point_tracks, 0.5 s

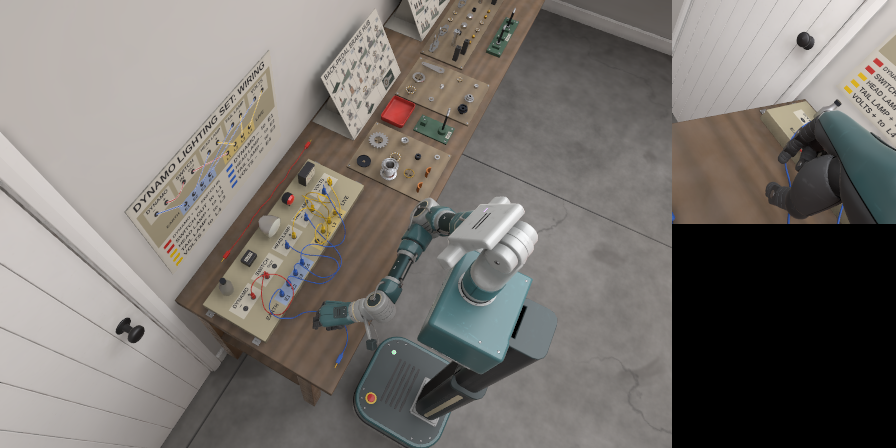R -40 315 1448, -33 44 83, -94 -15 -30, 13, tips 15 27 124, 15 67 126, 6 43 74, -10 40 66, -21 39 59. Base. Camera 1482, 2 -46 -89
0: (335.0, 315.3, 1.348)
1: (327.1, 326.9, 1.452)
2: (316.8, 326.0, 1.443)
3: (0.015, 0.027, 0.124)
4: (0.015, 0.067, 0.126)
5: (0.006, 0.043, 0.074)
6: (-0.010, 0.040, 0.066)
7: (-0.021, 0.039, 0.059)
base: (0.000, 0.000, 0.000)

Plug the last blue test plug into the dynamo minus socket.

0: (354.9, 322.6, 1.368)
1: (346.5, 349.6, 1.437)
2: (336.8, 344.6, 1.440)
5: (0.007, 0.043, 0.074)
7: (-0.022, 0.040, 0.059)
